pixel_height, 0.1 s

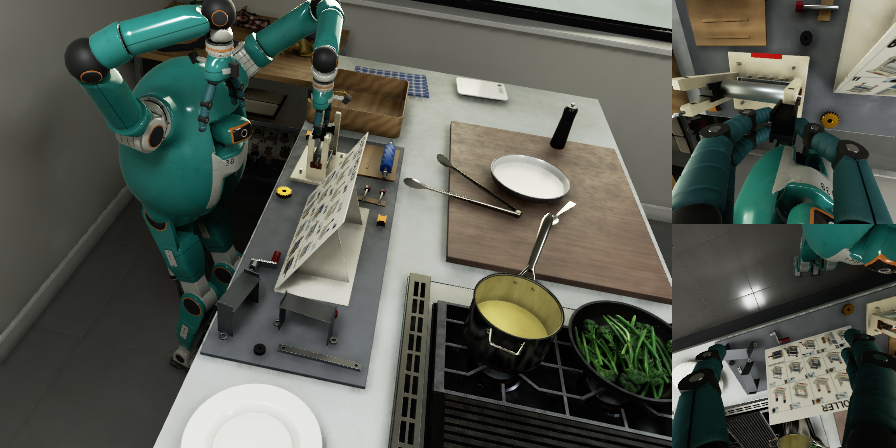R -201 673 1233, 0 100 0, 42 0 91, 126, tips 0 -75 146, 12 74 147, -12 74 147. L 42 861 1545, 3 98 19, -20 19 -96, 20, tips 0 19 145, 12 -19 146, -12 -19 146. Base. Camera 1078, 6 62 78, 99 -10 0

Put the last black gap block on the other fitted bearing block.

R220111405 L319131198500500500485t500483493i500513496m500512496 B500500500
